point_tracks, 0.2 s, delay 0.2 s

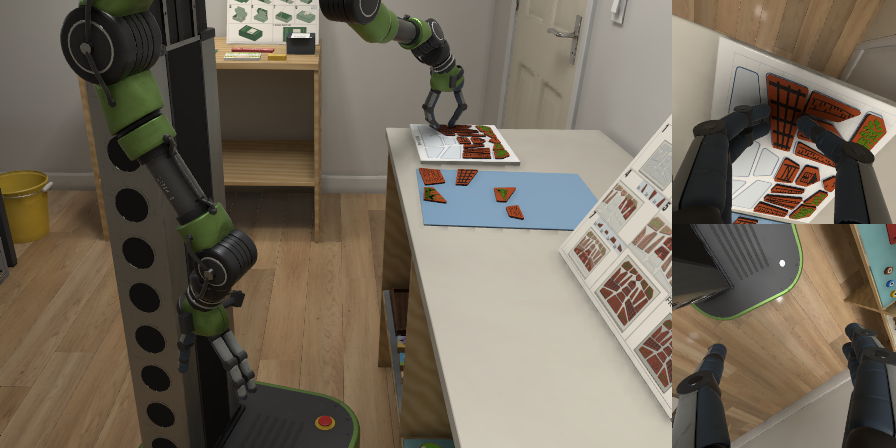R -206 255 1073, 8 94 32, 82 12 -56, 126, tips 0 -75 146, 12 74 147, -12 74 147. L 289 -274 1718, -1 90 43, 97 -10 23, 29, tips 0 23 145, 12 -23 147, -12 -23 146. Base. Camera 1347, 1 -90 -43
0: (201.9, 310.7, 1.035)
1: (182.5, 364.3, 1.114)
2: (244.6, 386.5, 1.033)
3: (0.000, -0.075, 0.146)
4: (0.012, 0.074, 0.147)
5: (-0.012, 0.074, 0.147)
10: (446.6, 76.6, 1.666)
11: (451.0, 120.7, 1.723)
12: (434.2, 121.8, 1.712)
13: (0.000, 0.023, 0.145)
14: (0.012, -0.023, 0.147)
15: (-0.012, -0.023, 0.146)
base: (0.000, 0.000, 0.000)

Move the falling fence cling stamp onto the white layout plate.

0: (202.0, 310.9, 1.034)
1: (182.6, 364.4, 1.114)
2: (244.7, 386.6, 1.032)
10: (451.4, 67.3, 1.603)
11: (456.6, 113.6, 1.659)
12: (437.7, 114.3, 1.650)
13: (0.000, 0.025, 0.146)
15: (-0.012, -0.023, 0.147)
